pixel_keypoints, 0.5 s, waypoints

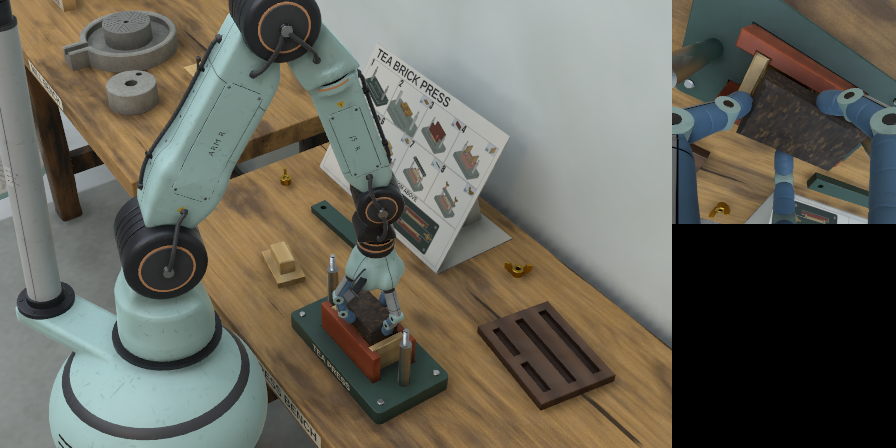R 64 152 1616, 1 78 63, -55 -52 65, 58, tips 0 -36 146, 33 19 147, -33 19 146. Base. Camera 2060, -1 -77 -63

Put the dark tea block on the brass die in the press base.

R538562505547658508526624502t500508498i488493497m512493496 B500500500
